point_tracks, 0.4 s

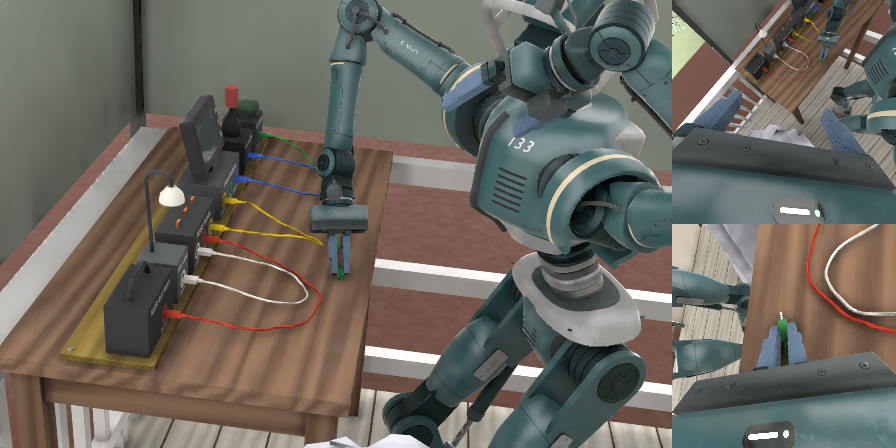R 8 86 1803, 4 98 -21, -99 0 -16, 11. L 192 -139 1169, -58 32 75, 81 22 54, 110. Base. Camera 1747, 7 -88 -46
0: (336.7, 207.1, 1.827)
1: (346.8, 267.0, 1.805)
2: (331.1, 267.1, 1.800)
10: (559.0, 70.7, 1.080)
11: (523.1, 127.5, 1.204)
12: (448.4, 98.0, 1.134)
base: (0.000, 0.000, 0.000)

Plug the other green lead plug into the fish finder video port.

0: (337.5, 202.0, 1.822)
1: (344.8, 262.0, 1.799)
2: (334.5, 262.1, 1.796)
10: (559.0, 70.7, 1.080)
11: (523.1, 127.5, 1.204)
12: (448.3, 98.0, 1.134)
